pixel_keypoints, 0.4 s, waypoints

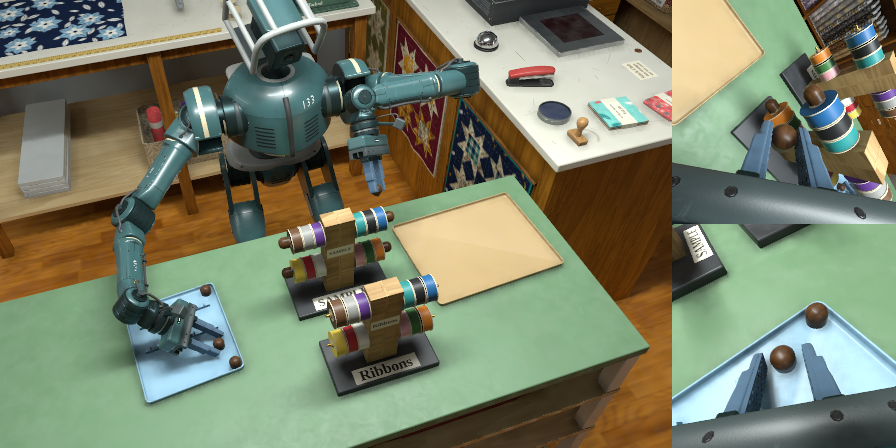R -274 270 1395, 77 46 44, -4 72 -69, 39. L 97 -87 1444, 20 98 4, -56 15 -82, 25. Base. Camera 1219, -1 -69 -73

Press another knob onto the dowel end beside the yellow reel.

R333645499381665494378685506 L530369500536445503543443497 B500500500
